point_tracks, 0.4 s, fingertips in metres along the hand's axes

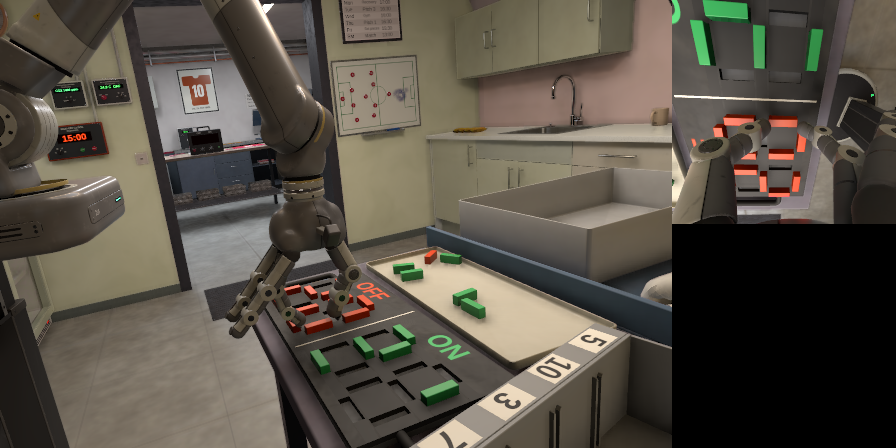R -31 132 675, 8 97 23, -93 16 -34, 35, tips 0 -30 176, 30 124 158, 0 28 178, -30 122 160. Camera 337, -11 -96 -24
0: (307.3, 233.3, 0.648)
1: (331.2, 303.9, 0.684)
2: (298.1, 311.9, 0.665)
3 thumb: (0.000, -0.030, 0.176)
4 index: (0.030, 0.124, 0.158)
5 middle: (0.000, 0.028, 0.178)
6 ring: (-0.030, 0.122, 0.160)

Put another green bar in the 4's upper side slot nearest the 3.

0: (307.4, 230.7, 0.647)
1: (334.2, 300.8, 0.685)
2: (295.4, 310.2, 0.663)
3 thumb: (0.000, -0.035, 0.176)
4 index: (0.030, 0.125, 0.156)
5 middle: (0.000, 0.032, 0.178)
6 ring: (-0.030, 0.126, 0.156)
